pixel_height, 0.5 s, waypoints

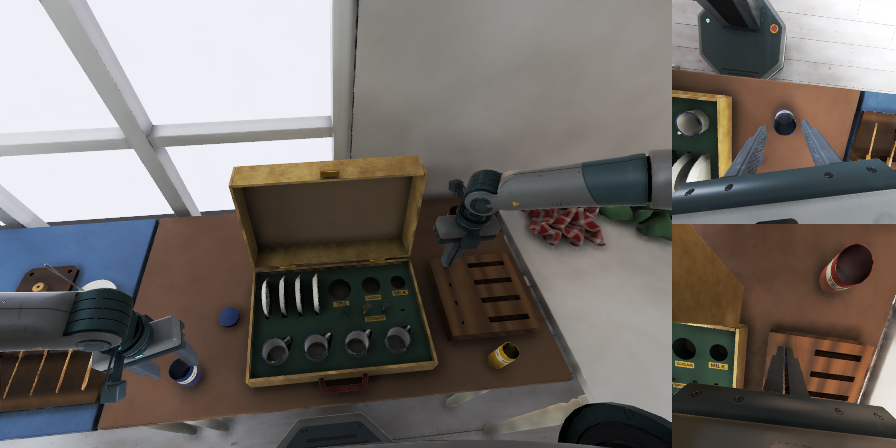R 292 721 427, 0 100 0, 100 0 9, 4. L -331 699 166, 0 100 0, -94 0 -34, 64. Base. Head -5 53. Camera 801, 0 80 60, 100 0 0

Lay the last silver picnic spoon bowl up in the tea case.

R444258130500461500496 L174364103500500500500
